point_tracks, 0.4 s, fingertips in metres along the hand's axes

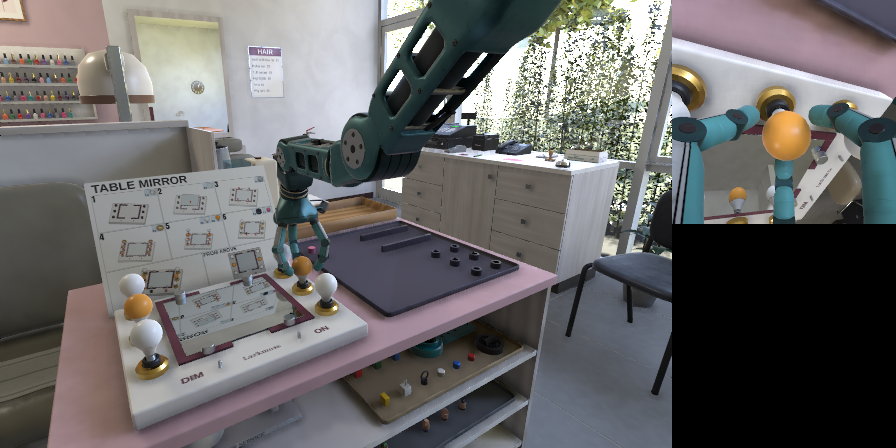R -75 90 832, 11 99 6, 32 2 -95, 52, tips 0 -34 153, 30 17 153, -30 17 153. Base. Camera 427, -2 -95 -30
0: (293.9, 209.4, 0.824)
1: (296.5, 262.3, 0.866)
2: (304.4, 266.4, 0.798)
3 thumb: (0.000, -0.034, 0.153)
4 index: (0.030, 0.017, 0.153)
5 middle: (-0.030, 0.017, 0.153)
base: (0.000, 0.000, 0.000)

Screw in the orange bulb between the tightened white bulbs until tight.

0: (294.0, 209.3, 0.824)
1: (297.3, 262.6, 0.859)
2: (303.6, 266.0, 0.804)
3 thumb: (0.000, -0.027, 0.153)
4 index: (0.023, 0.013, 0.153)
5 middle: (-0.023, 0.013, 0.153)
